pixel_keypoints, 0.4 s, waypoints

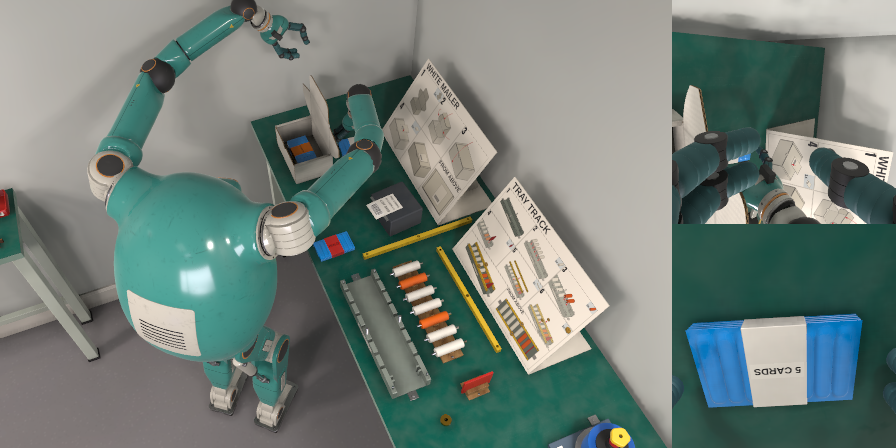R 62 -275 2148, -3 44 90, -97 19 -13, 124, tips 0 -71 145, 12 70 147, -12 70 147. L -109 -531 1967, 61 24 76, 70 -61 -37, 30, tips 0 24 146, 12 -22 147, -12 -23 147. Base. Camera 1614, -2 -59 -81

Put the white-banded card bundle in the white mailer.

R521346503539372503499382503t500500500i500500500m500500500 L436207500469224499456245501t500500500i500500500m500500500 B500500500
